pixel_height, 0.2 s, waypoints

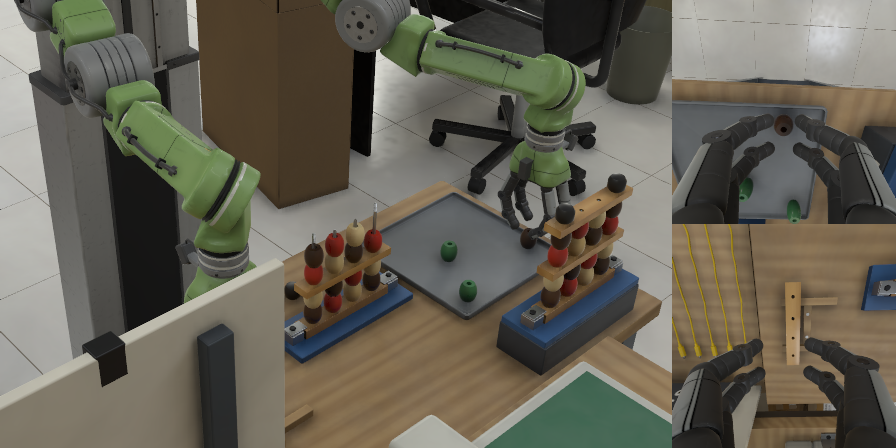R -113 889 990, 0 100 0, 74 0 68, 45, tips 18 -30 147, 18 31 146, -18 31 146, -18 -31 146. L 346 966 1426, 0 100 0, 69 0 -72, 22, tips 19 19 147, 18 -19 146, -18 -18 146, -18 19 146. Base. Camera 1019, 1 57 82, 100 -3 0

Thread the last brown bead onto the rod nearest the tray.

R228363121500500500501i500500500m500500500r500500500 L529227041500500500492t500495500i500504500m500504500r500496500 B500500500
